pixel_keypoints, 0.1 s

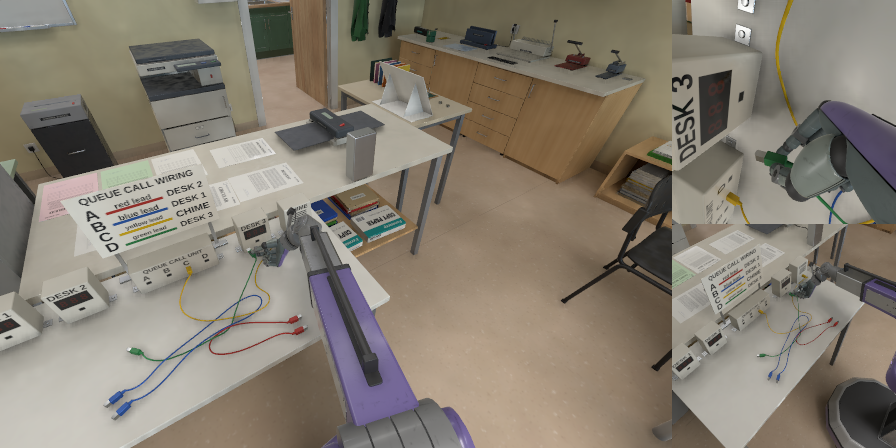R -271 97 1027, -99 16 2, 11 58 80, 0, tips 15 41 121, 17 64 122, 7 32 71, -8 29 64, -17 31 56. Base. Camera 828, 0 -75 -66

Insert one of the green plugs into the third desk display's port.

R459533522424532520426540525t502515493i502483495m500500500r500500499l501500501 B500500500
